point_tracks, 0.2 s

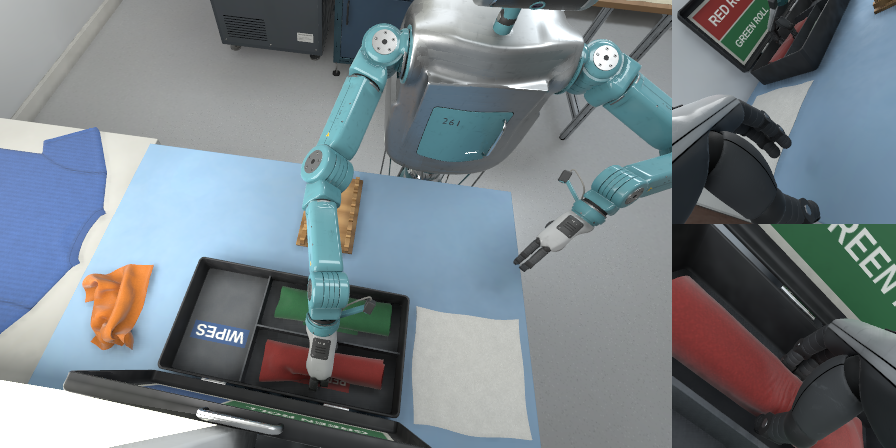R -28 307 749, -4 48 87, -19 85 -48, 36, tips 15 19 124, 23 70 125, 4 71 126. L 457 71 812, -14 54 83, 74 -50 45, 60, tips 15 -9 124, 22 -84 126, 4 -84 125. Base. Camera 1683, 3 -46 -89
0: (322.7, 355.6, 0.644)
1: (325.0, 350.4, 0.762)
2: (319.6, 377.4, 0.735)
3: (0.015, 0.019, 0.124)
4: (0.023, 0.070, 0.125)
5: (0.004, 0.071, 0.126)
10: (562.6, 225.9, 0.712)
11: (535.6, 244.0, 0.830)
12: (519.2, 262.1, 0.794)
13: (0.015, -0.009, 0.124)
14: (0.022, -0.084, 0.126)
15: (0.004, -0.084, 0.125)
base: (0.000, 0.000, 0.000)

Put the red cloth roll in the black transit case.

0: (323.3, 354.9, 0.643)
1: (324.7, 353.2, 0.758)
2: (320.7, 373.2, 0.738)
3: (0.019, 0.055, 0.113)
4: (0.021, 0.046, 0.117)
5: (0.004, 0.057, 0.121)
10: (562.8, 225.4, 0.712)
11: (535.8, 243.6, 0.830)
12: (519.4, 261.6, 0.794)
15: (0.004, -0.085, 0.125)
